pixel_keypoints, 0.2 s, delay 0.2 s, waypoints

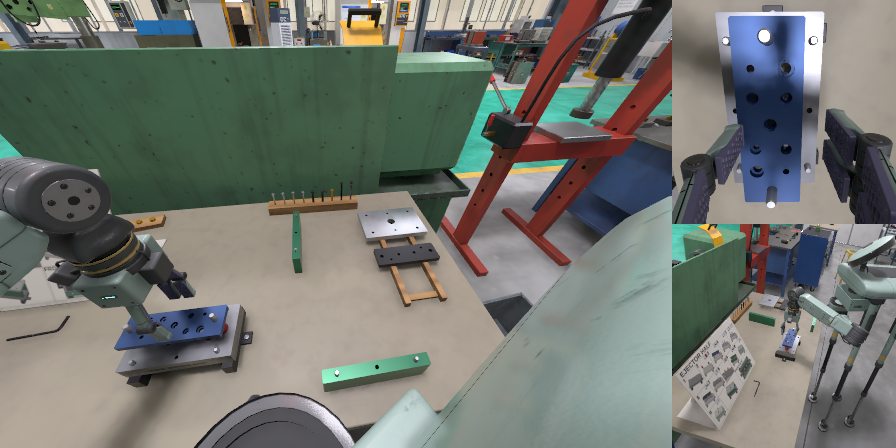R -288 152 391, 0 74 68, -13 -67 73, 64. Base. Camera 503, 0 -74 -67

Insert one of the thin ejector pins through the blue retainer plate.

R315523591347604614355573536 B500500500
